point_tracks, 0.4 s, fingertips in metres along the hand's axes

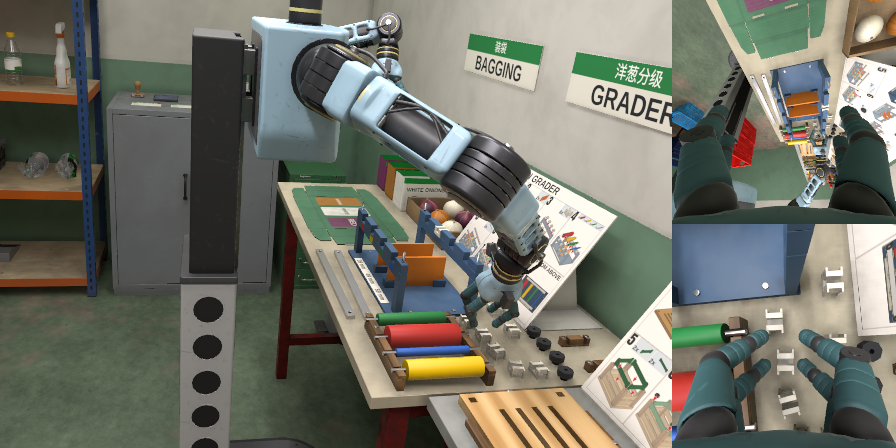R 301 185 1220, -14 69 71, 99 4 16, 30, tips 19 -23 131, 19 23 131, -19 23 131, -19 -23 131. L 123 -298 1574, -9 99 -5, 100 9 2, 112, tips 19 66 131, 19 -66 131, -19 -66 131, -19 66 131. Base. Camera 620, 10 -93 -35
0: (502.4, 276.8, 1.135)
1: (470.7, 313.5, 1.216)
2: (494.0, 313.9, 1.224)
3 thumb: (0.019, -0.023, 0.131)
4 index: (0.019, 0.023, 0.131)
5 middle: (-0.019, 0.023, 0.131)
6 ring: (-0.019, -0.023, 0.131)
10: (385.7, 65.0, 1.580)
11: (406.6, 112.2, 1.576)
12: (356.9, 107.4, 1.572)
13 thumb: (0.019, 0.066, 0.131)
14 index: (0.019, -0.066, 0.131)
15 middle: (-0.019, -0.066, 0.131)
16 ring: (-0.019, 0.066, 0.131)
base: (0.000, 0.000, 0.000)

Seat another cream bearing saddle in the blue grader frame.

0: (502.6, 280.6, 1.138)
1: (471.0, 316.9, 1.220)
2: (494.3, 317.3, 1.227)
10: (385.7, 65.0, 1.579)
11: (406.6, 112.2, 1.575)
12: (356.9, 107.4, 1.572)
